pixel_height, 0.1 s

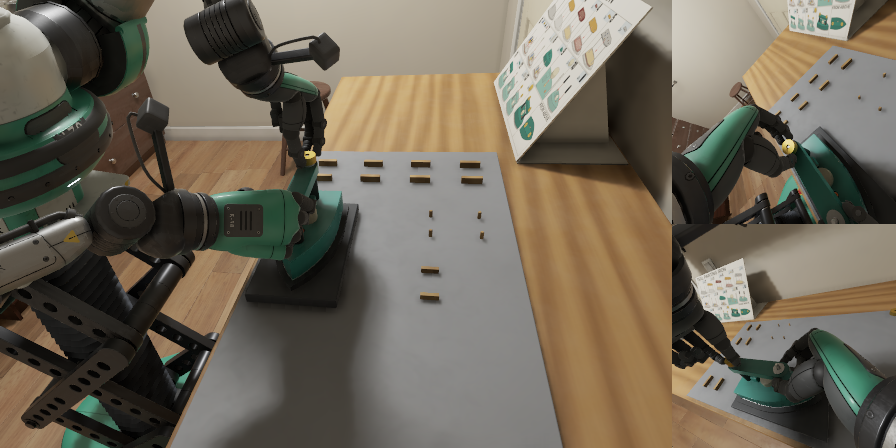R -87 322 469, 15 58 80, 98 -1 -17, 13, tips 15 27 124, 15 64 125, 7 45 63, -10 43 56, -22 42 51. L -69 298 575, 1 100 0, -37 1 -93, 21, tips 15 -27 125, 24 -62 126, 6 -63 126, -10 -40 66, -22 -39 59. Base. Camera 442, -5 60 80, 100 9 0

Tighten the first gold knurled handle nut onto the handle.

R290207120500500500487t501520494i503483494m500500500r499500501l500500500 L305151145500557500481t501486496i498506498m500508497r500500497l501500498 B500500500
